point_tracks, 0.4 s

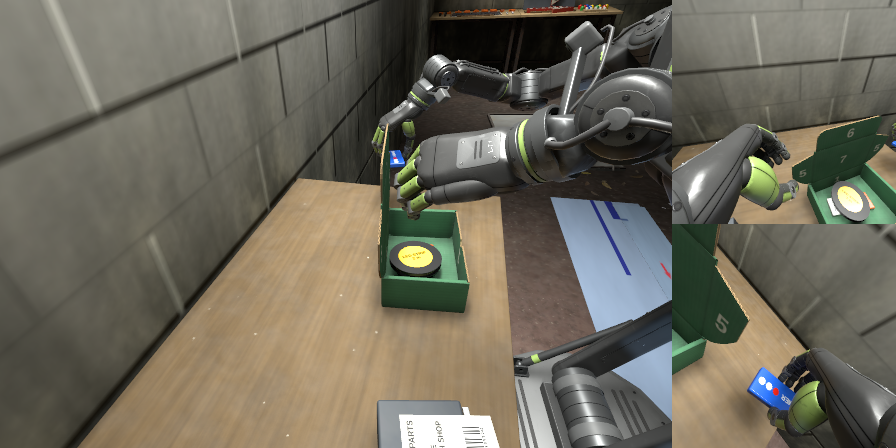R 153 -181 984, 5 83 56, -100 6 0, 37, tips 16 20 124, 21 72 125, 5 72 125, -13 69 122, -28 69 109. L 128 -43 475, 3 34 94, 98 16 -9, 30, tips 15 -24 124, 21 -69 125, 4 -70 125, -12 -71 122, -27 -72 109. Base. Camera 1356, -6 -82 -56
0: (395.0, 108.2, 0.917)
1: (404.1, 153.4, 0.983)
2: (382.5, 154.7, 0.984)
3: (0.016, 0.020, 0.124)
4: (0.021, 0.072, 0.125)
5: (0.005, 0.072, 0.125)
6: (-0.013, 0.069, 0.122)
7: (-0.028, 0.069, 0.109)
10: (464.2, 136.0, 0.363)
11: (456.7, 192.4, 0.473)
12: (416.5, 186.3, 0.478)
13: (0.015, -0.024, 0.124)
14: (0.021, -0.069, 0.125)
15: (0.004, -0.070, 0.125)
16: (-0.012, -0.071, 0.122)
17: (-0.027, -0.072, 0.109)
base: (0.000, 0.000, 0.000)

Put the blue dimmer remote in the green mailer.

0: (429.3, 111.9, 0.885)
1: (433.6, 158.2, 0.952)
2: (417.5, 159.9, 0.950)
3: (0.017, 0.041, 0.120)
4: (0.021, 0.059, 0.122)
5: (0.004, 0.066, 0.123)
6: (-0.013, 0.066, 0.121)
10: (465.2, 135.5, 0.363)
11: (457.5, 192.0, 0.473)
12: (416.9, 185.9, 0.477)
14: (0.021, -0.070, 0.125)
16: (-0.013, -0.071, 0.122)
17: (-0.027, -0.073, 0.109)
